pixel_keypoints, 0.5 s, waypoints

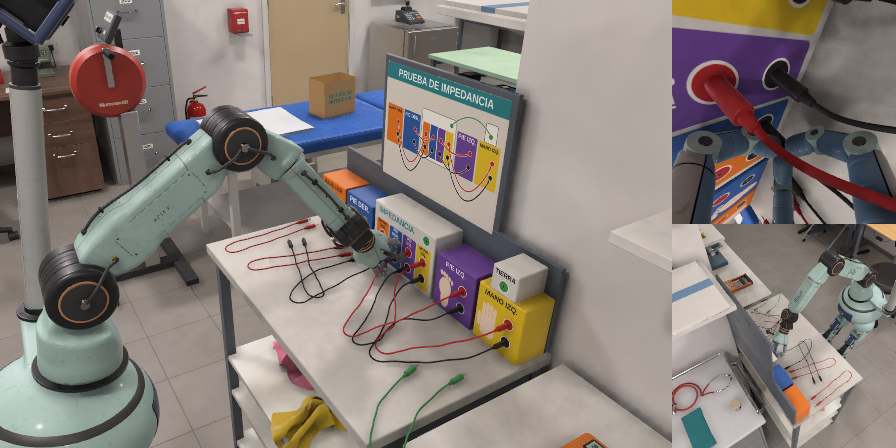R 124 96 1490, 39 37 84, -78 62 9, 6, tips 0 -12 131, 9 5 131, -10 4 132. Camera 1677, 1 -88 -47

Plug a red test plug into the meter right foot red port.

R526529488549546489537559490t500496502i505504501m495503501
